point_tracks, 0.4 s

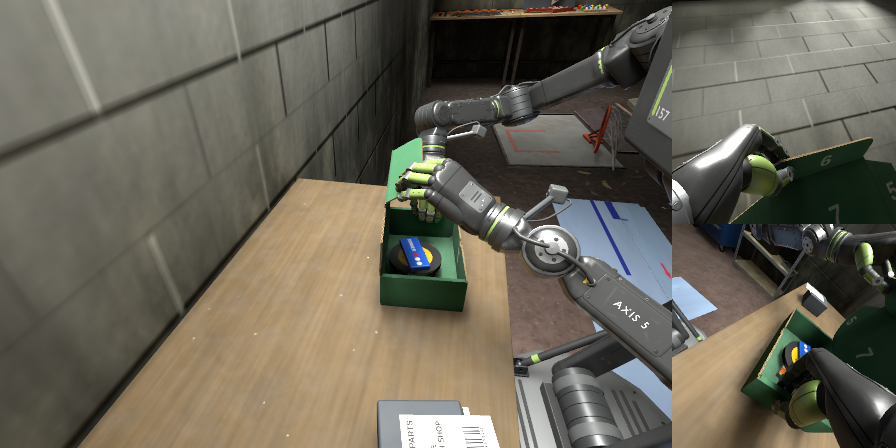R 230 -22 876, 6 83 56, -17 56 -81, 10, tips 15 31 124, 20 56 125, 4 56 125, -12 57 121, -27 56 109. L 132 -66 625, -54 -8 84, 52 75 41, 2, tips 18 -43 123, 21 -60 126, 4 -60 128, -13 -60 123, -28 -53 109. Base. Camera 1356, -6 -82 -56
0: (438.2, 166.9, 0.809)
1: (433.3, 210.4, 0.888)
2: (433.8, 217.2, 0.864)
3: (0.015, 0.031, 0.124)
4: (0.020, 0.056, 0.125)
5: (0.004, 0.056, 0.125)
6: (-0.012, 0.057, 0.121)
7: (-0.027, 0.056, 0.109)
10: (475.8, 182.9, 0.525)
11: (417.1, 188.8, 0.630)
12: (411.2, 178.2, 0.621)
13: (0.018, -0.043, 0.123)
14: (0.021, -0.060, 0.126)
15: (0.004, -0.060, 0.128)
16: (-0.013, -0.060, 0.123)
17: (-0.028, -0.053, 0.109)
base: (0.000, 0.000, 0.000)

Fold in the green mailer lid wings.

0: (436.4, 142.3, 0.794)
1: (435.2, 188.0, 0.878)
2: (432.7, 199.2, 0.831)
3: (0.015, 0.021, 0.124)
4: (0.021, 0.073, 0.126)
5: (0.004, 0.072, 0.125)
6: (-0.012, 0.073, 0.121)
7: (-0.028, 0.075, 0.109)
10: (496.6, 179.2, 0.487)
11: (438.6, 197.8, 0.601)
12: (420.5, 169.7, 0.580)
13: (0.016, -0.021, 0.124)
14: (0.021, -0.074, 0.125)
15: (0.004, -0.074, 0.126)
16: (-0.013, -0.074, 0.122)
17: (-0.028, -0.073, 0.110)
